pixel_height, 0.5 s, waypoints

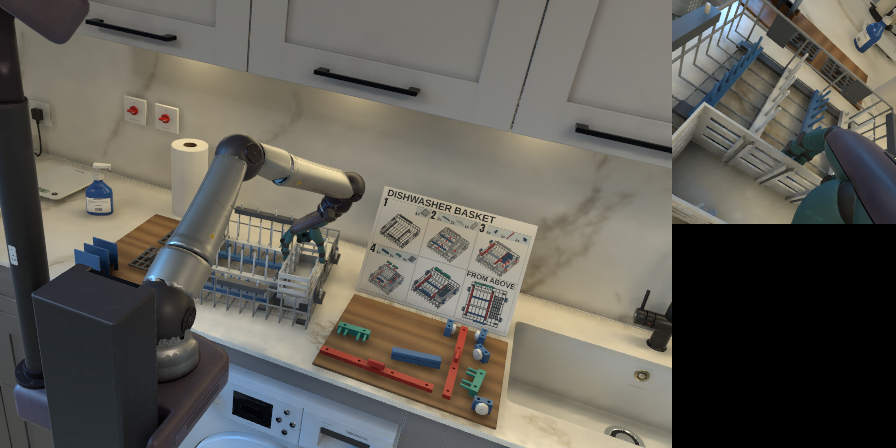R 21 800 1304, 11 99 -5, -97 11 24, 84, tips 15 -1 125, 24 98 125, 6 98 126, -10 40 62, -21 39 56. Base. Camera 900, 6 47 88, 99 -13 0

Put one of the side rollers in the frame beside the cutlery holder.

R306243140500500500504t500496500i500500500m500500500r500500504l500500503 B500500500
